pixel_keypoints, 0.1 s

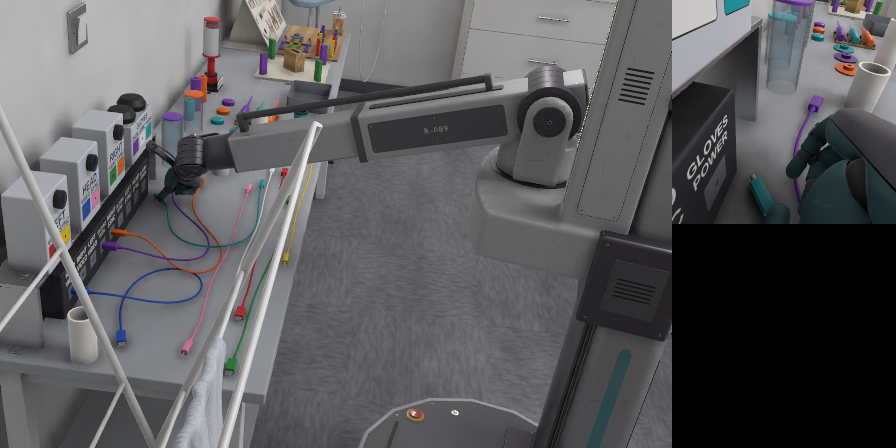R -402 -69 1824, -57 66 49, 21 -45 87, 9, tips 17 28 103, 18 68 105, 6 36 87, -8 31 78, -18 32 70. Base. Camera 874, 10 -87 -48

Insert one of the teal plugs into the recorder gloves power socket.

R346405503320462502327453505t500500500i500500500m499500500r500499500l501500500
